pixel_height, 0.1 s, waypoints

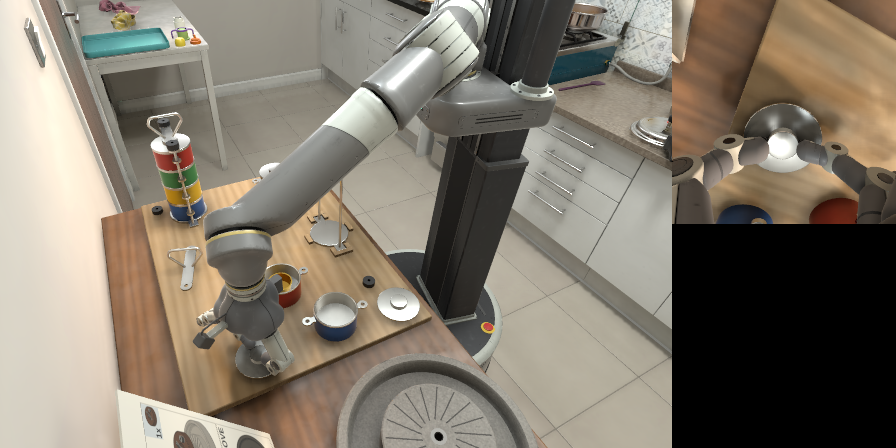R -131 668 433, 0 100 0, -74 0 67, 26, tips 0 -27 158, 30 125 157, 0 23 161, -30 124 157. Base. Camera 701, 1 64 77, 100 -1 0

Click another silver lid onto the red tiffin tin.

R258352033499500501484t500502499i500493506m500495497r500494505 B500500500
